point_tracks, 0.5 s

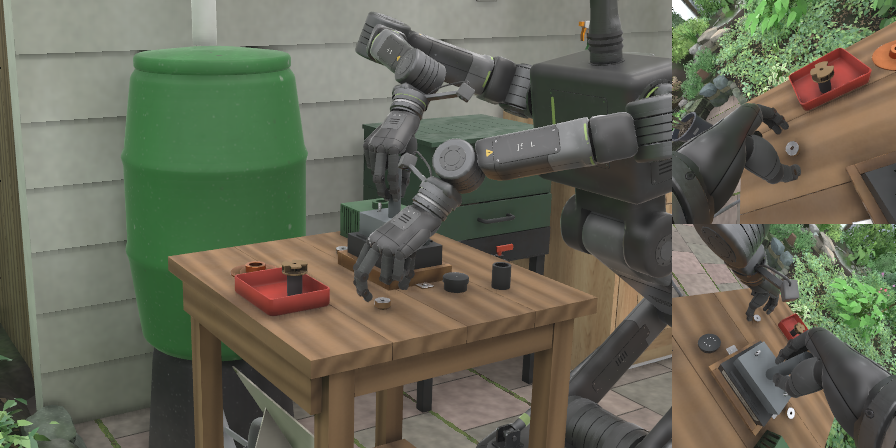R 105 -57 1650, 0 97 25, -56 21 -80, 14, tips 15 33 124, 23 60 126, 6 63 125, -10 43 56, -22 42 51. L 76 98 1492, -11 91 39, 82 -14 55, 61, tips 15 -8 124, 24 -84 125, 6 -84 126, -10 -40 66, -21 -39 59. Base. Camera 519, 1 -97 -26
0: (396.1, 121.9, 1.620)
1: (400.3, 188.6, 1.664)
2: (390.3, 192.1, 1.637)
3: (0.015, 0.033, 0.124)
4: (0.023, 0.060, 0.126)
5: (0.006, 0.063, 0.125)
6: (-0.010, 0.043, 0.056)
7: (-0.022, 0.042, 0.051)
10: (393.1, 215.4, 1.445)
11: (403.2, 280.7, 1.514)
12: (362.7, 289.8, 1.469)
13: (0.015, -0.008, 0.124)
14: (0.024, -0.084, 0.125)
15: (0.006, -0.084, 0.126)
16: (-0.010, -0.040, 0.066)
17: (-0.021, -0.039, 0.059)
base: (0.000, 0.000, 0.000)

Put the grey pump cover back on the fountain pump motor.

0: (395.8, 112.5, 1.616)
1: (401.2, 179.1, 1.663)
2: (388.7, 183.3, 1.630)
3: (0.016, 0.028, 0.125)
4: (0.024, 0.065, 0.126)
5: (0.006, 0.067, 0.126)
7: (-0.021, 0.042, 0.051)
10: (393.0, 215.2, 1.445)
11: (397.7, 281.8, 1.508)
12: (368.3, 288.4, 1.476)
13: (0.015, -0.018, 0.124)
14: (0.024, -0.072, 0.125)
15: (0.006, -0.072, 0.126)
